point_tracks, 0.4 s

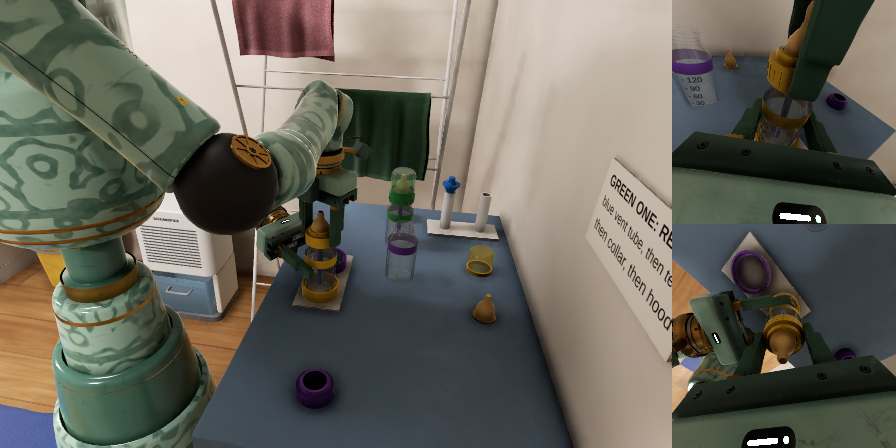R -26 16 738, -3 88 48, 79 32 -53, 52. L -27 71 768, 68 53 -50, -71 33 -62, 55. Base. Camera 502, 2 -88 -48
0: (320.8, 166.7, 0.680)
1: (304.1, 225.6, 0.757)
2: (336.3, 239.3, 0.719)
10: (278.6, 226.7, 0.828)
11: (304.2, 271.1, 0.745)
12: (334.8, 254.8, 0.791)
base: (0.000, 0.000, 0.000)

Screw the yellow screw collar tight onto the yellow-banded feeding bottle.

0: (321.2, 167.1, 0.680)
1: (308.0, 225.1, 0.759)
2: (332.8, 240.5, 0.716)
10: (278.5, 226.5, 0.827)
11: (306.5, 269.7, 0.748)
12: (332.7, 255.8, 0.787)
